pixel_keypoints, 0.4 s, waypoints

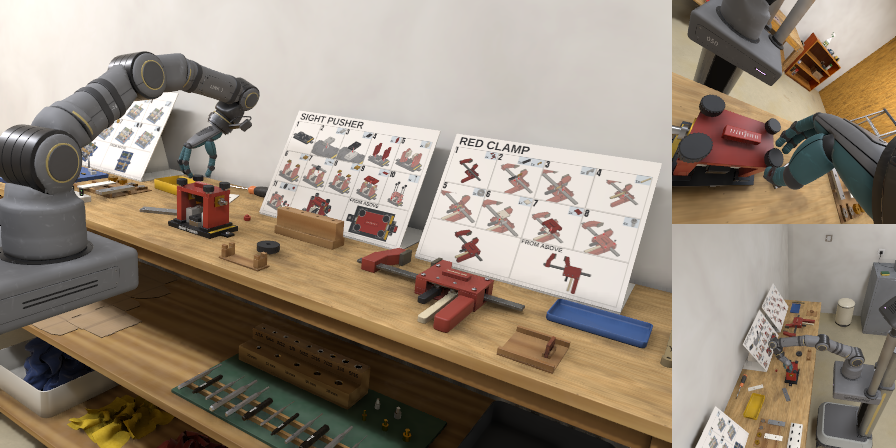R -329 -123 1379, -7 96 28, -92 5 -39, 30, tips 13 18 104, 20 60 105, 5 60 106. Base. Camera 422, 7 -96 -28

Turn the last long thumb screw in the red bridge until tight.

R363350501373424505352427497t499499500i500500500m500499500 B500500500
